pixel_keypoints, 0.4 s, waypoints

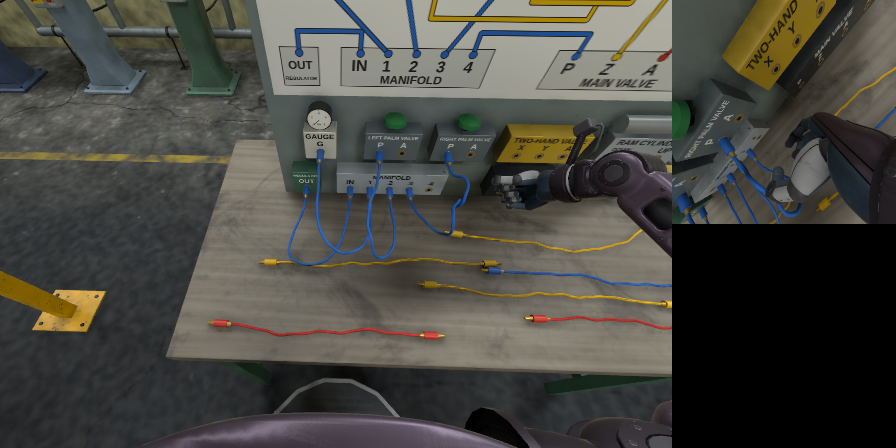R 307 -78 589, -86 -5 50, 49 13 86, 17, tips 14 19 90, 14 61 91, 5 36 63, -8 33 55, -18 33 50. Base. Head 2 56. Camera 1446, 0 -56 -83

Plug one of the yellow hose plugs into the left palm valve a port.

R723448569652470574654463574t500500500i500500500m500500500r500500500l500500500 B500500500
